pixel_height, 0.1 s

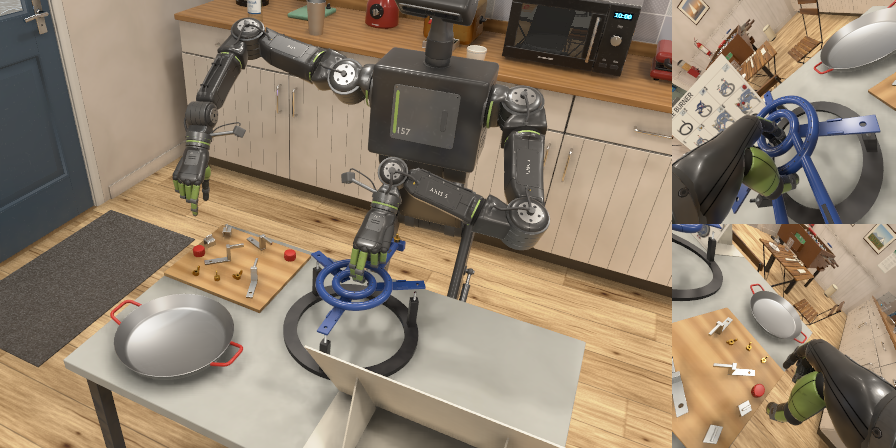R -315 806 1279, 1 100 -1, -18 -1 -98, 38, tips 15 11 124, 15 83 125, 6 44 74, -10 40 66, -21 39 60. L 93 822 1051, 1 100 -1, 42 1 91, 46, tips 14 -18 124, 23 -79 125, 6 -80 125, -10 -43 56, -22 -42 51. Base. Camera 967, 2 56 83, 100 -3 0

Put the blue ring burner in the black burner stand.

R200202161500500500501t500500500i500500500m500500499r500500500l500501500 L364267148499500500485t505458485i499525495m499522493r500501500l500500500 B500500500
